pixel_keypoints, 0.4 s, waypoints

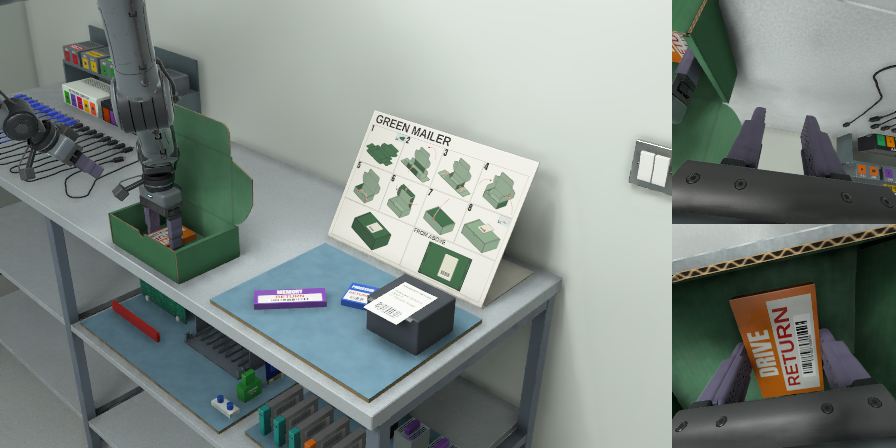R -380 27 1734, -1 88 47, -72 -33 62, 72. L -553 -126 1754, 47 42 77, -72 -32 62, 40. Base. Camera 1701, 1 -89 -47

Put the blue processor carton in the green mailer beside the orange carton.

R324444499343529497316504502 L215375500 B500500500
